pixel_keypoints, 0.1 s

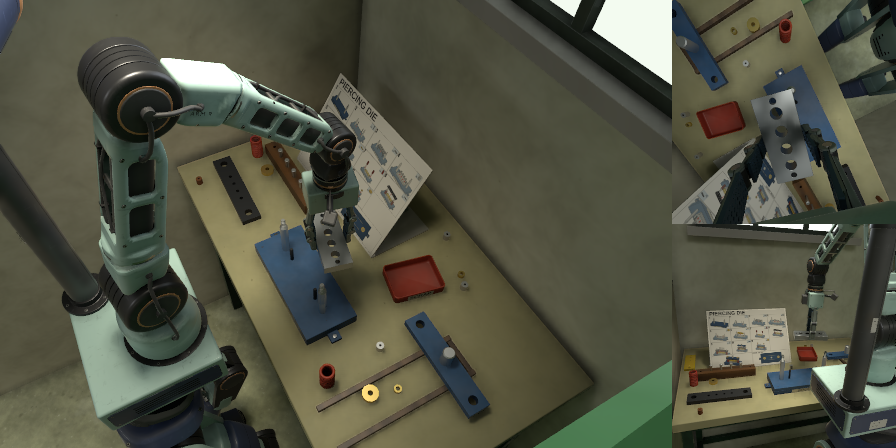R -13 26 1079, -1 60 80, -96 20 -17, 60. Base. Camera 1099, 2 -60 -80

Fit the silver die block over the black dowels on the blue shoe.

R473464513489510514458525511
